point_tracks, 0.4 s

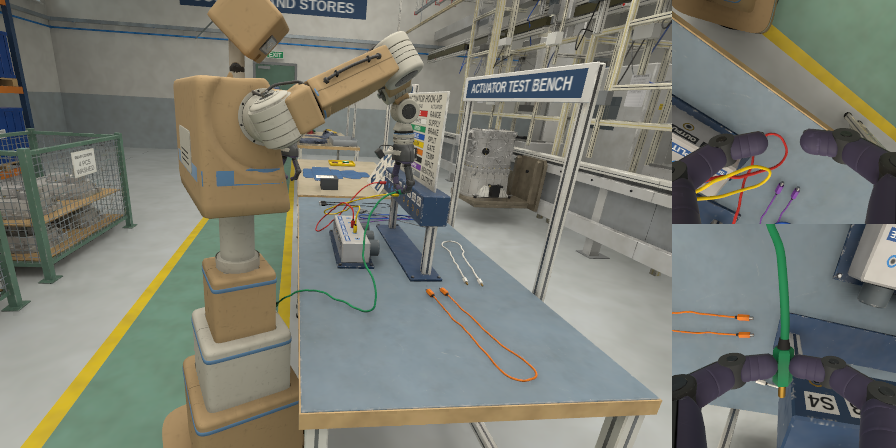R 196 -92 1104, 2 94 34, -28 -32 91, 7, tips 0 -13 130, 0 11 131. L -188 -175 1480, -5 95 31, -71 -25 66, 22, tips 0 19 130, 0 -19 131. Base. Camera 550, 5 -95 -32
0: (402.2, 151.8, 1.063)
1: (402.6, 193.3, 1.091)
2: (398.6, 191.1, 1.116)
3: (0.000, -0.013, 0.130)
4: (0.000, 0.011, 0.131)
10: (288.5, 149.0, 1.443)
11: (284.9, 178.4, 1.494)
12: (291.4, 180.2, 1.466)
13: (0.000, 0.019, 0.130)
14: (0.000, -0.019, 0.131)
base: (0.000, 0.000, 0.000)

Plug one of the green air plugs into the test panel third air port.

0: (402.2, 151.8, 1.063)
1: (402.2, 193.0, 1.094)
2: (399.2, 191.4, 1.112)
3: (0.000, -0.007, 0.125)
4: (0.000, 0.001, 0.125)
10: (288.5, 149.0, 1.442)
11: (284.9, 178.3, 1.493)
12: (291.4, 180.2, 1.466)
13: (0.000, 0.020, 0.130)
14: (0.000, -0.020, 0.131)
base: (0.006, 0.017, -0.008)
